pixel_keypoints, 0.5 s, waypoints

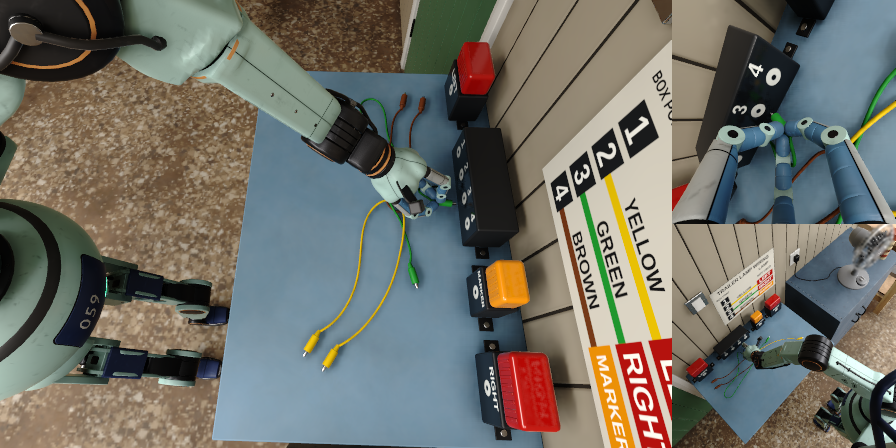R 181 -45 659, 73 35 59, -68 22 70, 4, tips 0 -9 143, 9 4 144, -10 4 144. Base. Camera 628, 0 -39 -92

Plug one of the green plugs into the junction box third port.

R555418489602455494594460488t500504499i493497497m508496496
